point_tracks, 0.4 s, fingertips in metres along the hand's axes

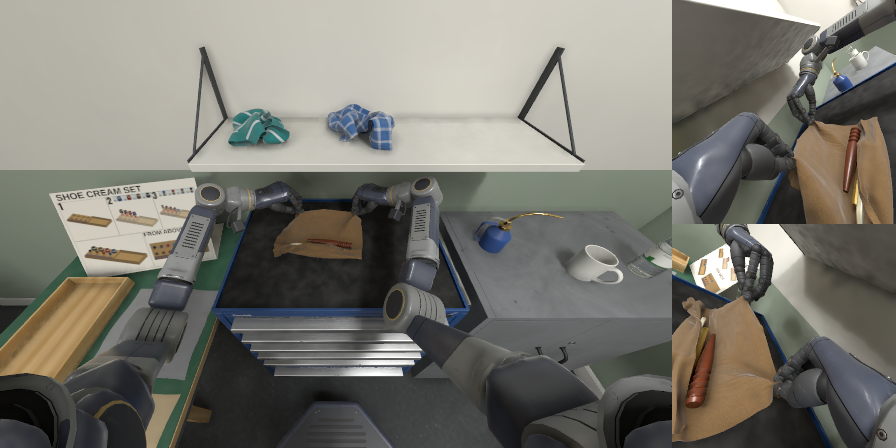R 68 -43 746, -35 50 79, -76 -65 7, 0, tips 14 40 125, 21 53 126, 3 47 125, -12 47 122, -27 49 109. L -116 -43 689, 50 37 78, -75 64 18, 0, tips 13 -42 125, 20 -53 126, 4 -47 124, -12 -47 122, -28 -49 110. Base. Head 0 46. Camera 1549, 0 -70 -72
0: (373.1, 187.7, 0.651)
1: (357.8, 212.1, 0.745)
2: (353.2, 208.2, 0.746)
3 thumb: (0.014, 0.040, 0.125)
4 index: (0.021, 0.053, 0.126)
5 middle: (0.003, 0.047, 0.125)
6 ring: (-0.012, 0.047, 0.122)
7 little: (-0.027, 0.049, 0.109)
10: (268.7, 190.0, 0.595)
11: (294.9, 211.1, 0.690)
12: (299.6, 206.9, 0.687)
13 thumb: (0.013, -0.042, 0.125)
14 index: (0.020, -0.053, 0.126)
15 middle: (0.004, -0.047, 0.124)
16 ring: (-0.012, -0.047, 0.122)
17 little: (-0.028, -0.049, 0.110)
base: (0.000, 0.000, 0.000)
head: (0.002, 0.798)

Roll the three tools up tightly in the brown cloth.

0: (374.0, 188.0, 0.646)
1: (358.0, 212.1, 0.741)
2: (353.4, 208.2, 0.742)
3 thumb: (0.017, 0.060, 0.117)
4 index: (0.020, 0.038, 0.120)
5 middle: (0.004, 0.043, 0.123)
7 little: (-0.028, 0.050, 0.109)
10: (267.2, 190.4, 0.589)
11: (294.5, 211.0, 0.684)
12: (299.1, 206.7, 0.680)
13 thumb: (0.016, -0.063, 0.117)
14 index: (0.019, -0.038, 0.121)
15 middle: (0.004, -0.044, 0.123)
17 little: (-0.028, -0.049, 0.109)
